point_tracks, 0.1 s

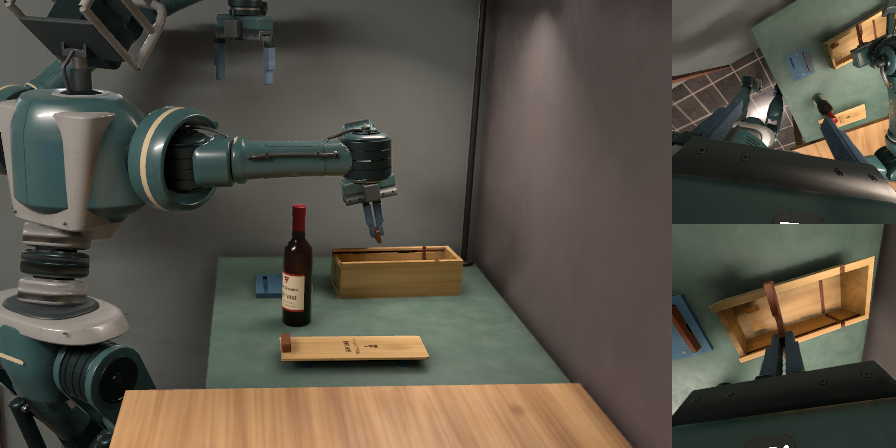R 86 14 1847, 18 94 30, 97 -22 9, 6. L -187 -301 1757, -3 96 27, 85 17 -50, 110. Base. Camera 1486, 3 -96 -27
0: (365.5, 175.8, 1.811)
1: (369.3, 230.7, 1.845)
2: (381.1, 228.0, 1.848)
10: (243.3, 14.5, 1.725)
11: (268.9, 77.9, 1.725)
12: (218.1, 72.5, 1.790)
base: (0.000, 0.000, 0.000)

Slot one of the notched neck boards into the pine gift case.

0: (387.7, 177.5, 1.814)
1: (394.8, 231.6, 1.849)
2: (403.9, 229.1, 1.851)
10: (243.3, 14.4, 1.725)
11: (268.9, 77.8, 1.725)
12: (218.1, 72.5, 1.790)
